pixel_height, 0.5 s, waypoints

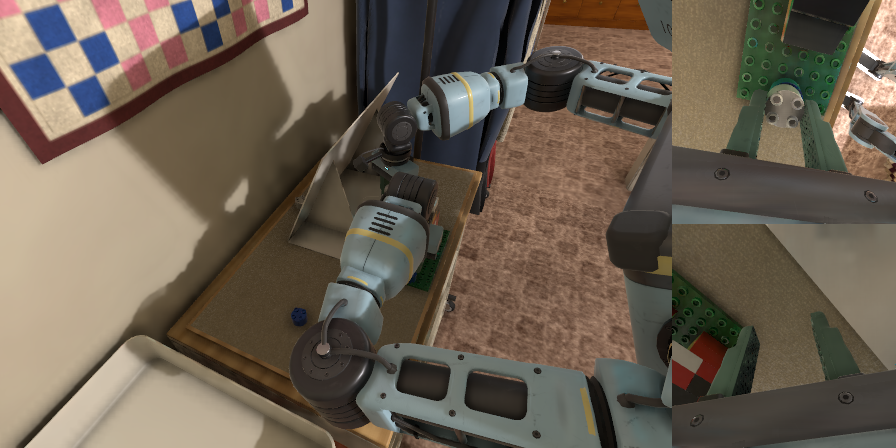R 100 591 696, 0 100 0, -56 0 83, 46. L 113 600 499, 7 99 14, 90 0 -43, 30. Base. Camera 668, -5 69 72, 100 7 0

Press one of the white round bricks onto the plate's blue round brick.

R392199077500501501500 L409265061500500500470 B500500500
